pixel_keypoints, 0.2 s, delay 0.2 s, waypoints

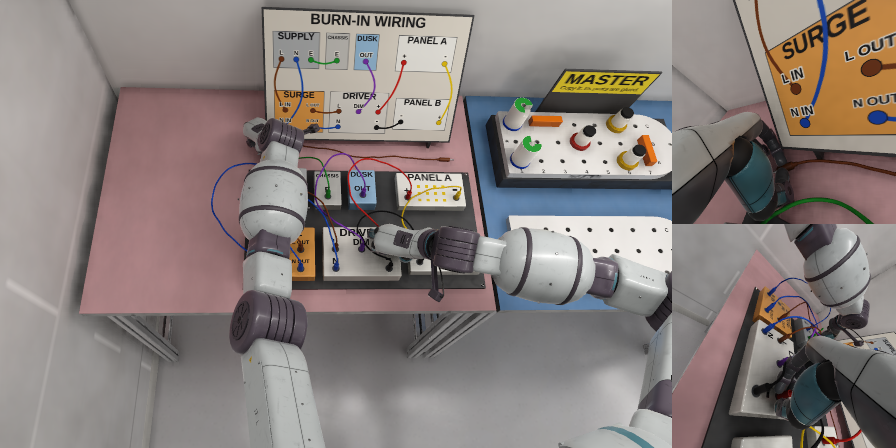R 134 59 1240, 4 14 99, -93 -37 9, 9, tips 21 43 152, 34 68 153, 9 77 154. L -199 -194 1403, -8 42 90, 63 72 -28, 0, tips 25 -45 133, 29 -70 135, 9 -56 78. Base. Camera 1201, 7 -41 -91

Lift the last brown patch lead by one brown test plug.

R557527498562540498544529499t500492501i500517502m500505501 L425356501429397501425390501t501487494i501513493m500500500 B500500500
